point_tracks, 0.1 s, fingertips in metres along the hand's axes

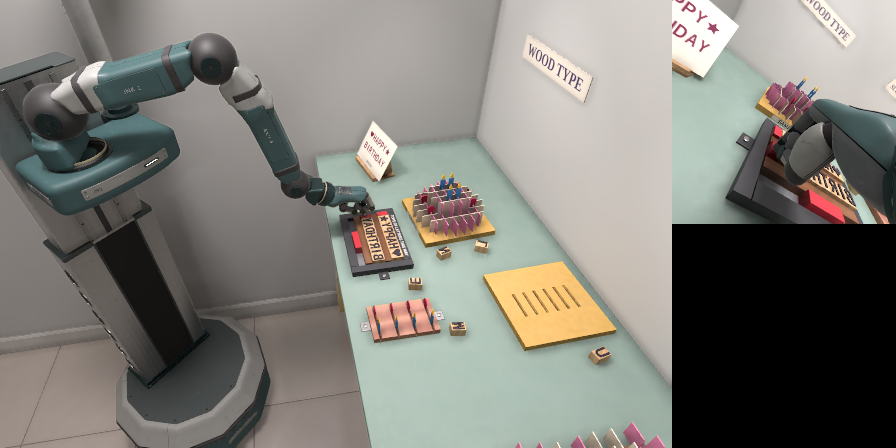R 80 -29 1220, 40 60 69, 91 -35 -22, 0, tips 21 44 80, 17 47 124, 6 43 75. Base. Camera 824, -5 -75 -66
0: (347.1, 185.2, 1.137)
1: (359.7, 214.2, 1.223)
2: (366.2, 211.7, 1.218)
3 thumb: (0.021, 0.044, 0.080)
4 index: (0.017, 0.047, 0.124)
5 middle: (0.006, 0.043, 0.075)
base: (0.000, 0.000, 0.000)

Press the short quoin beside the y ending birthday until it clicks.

0: (348.1, 187.5, 1.144)
1: (359.3, 216.8, 1.230)
2: (365.8, 214.5, 1.226)
3 thumb: (0.022, 0.044, 0.080)
4 index: (0.017, 0.049, 0.124)
5 middle: (0.007, 0.043, 0.075)
